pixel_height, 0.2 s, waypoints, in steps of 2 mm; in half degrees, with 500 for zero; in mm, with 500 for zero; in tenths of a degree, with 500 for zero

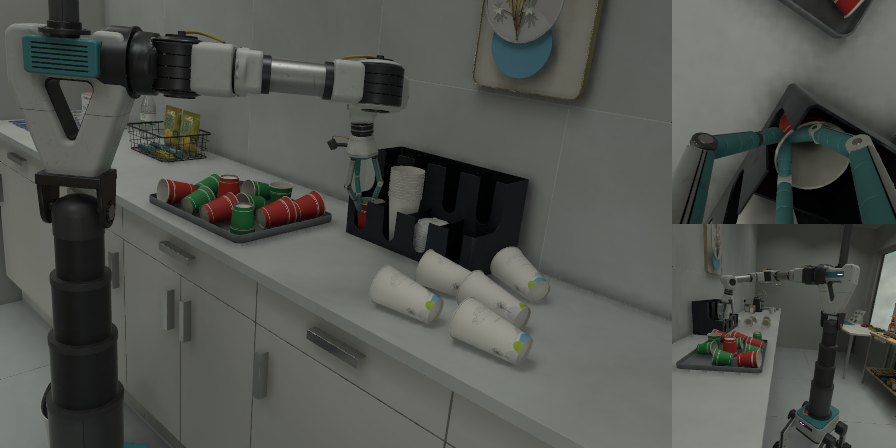R 110 499 1699, 9 99 10, 71 -13 69, 0, tips 0 -7 200, 5 4 199, -4 3 200. Base. Camera 1486, 2 31 95, 100 -8 0

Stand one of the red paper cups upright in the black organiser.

R361206493500500500501t500497500i502501500m497501499 B500500500
